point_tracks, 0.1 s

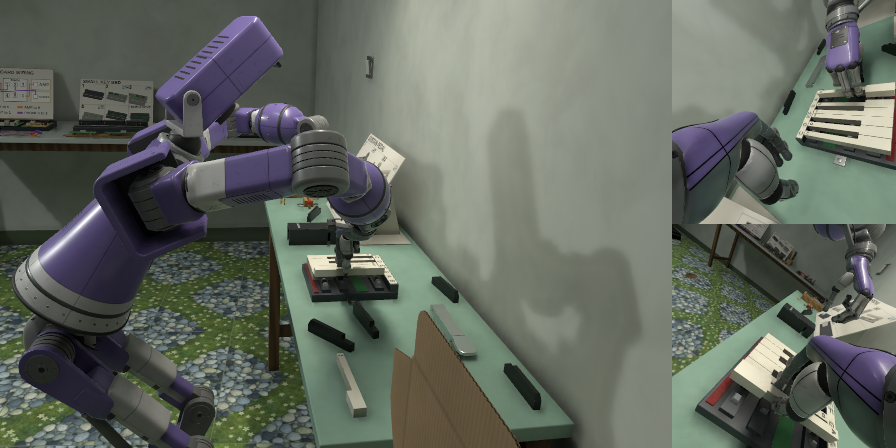R 20 101 1358, -8 91 41, -22 -41 88, 7, tips 15 34 125, 23 56 126, 7 55 126, -10 43 56. L 11 -52 1558, -5 95 31, -87 -20 46, 26, tips 15 -26 124, 24 -67 125, 6 -68 126, -10 -40 66. Base. Camera 1415, 5 -95 -32
0: (347.5, 219.6, 1.309)
1: (344.6, 268.3, 1.346)
2: (341.9, 262.9, 1.370)
3: (0.015, 0.034, 0.125)
4: (0.023, 0.056, 0.126)
5: (0.007, 0.055, 0.126)
6: (-0.010, 0.043, 0.056)
10: (341.5, 161.0, 1.521)
11: (331.8, 202.6, 1.569)
12: (346.6, 205.6, 1.548)
13: (0.015, -0.026, 0.124)
14: (0.024, -0.067, 0.125)
15: (0.006, -0.068, 0.126)
16: (-0.010, -0.040, 0.066)
base: (0.000, 0.000, 0.000)

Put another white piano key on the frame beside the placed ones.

0: (347.3, 221.2, 1.311)
1: (344.0, 269.1, 1.352)
2: (342.1, 265.0, 1.369)
3: (0.015, 0.045, 0.121)
4: (0.023, 0.051, 0.124)
5: (0.006, 0.050, 0.122)
10: (341.5, 160.9, 1.521)
11: (331.7, 202.5, 1.569)
12: (346.7, 205.6, 1.547)
13: (0.015, -0.026, 0.125)
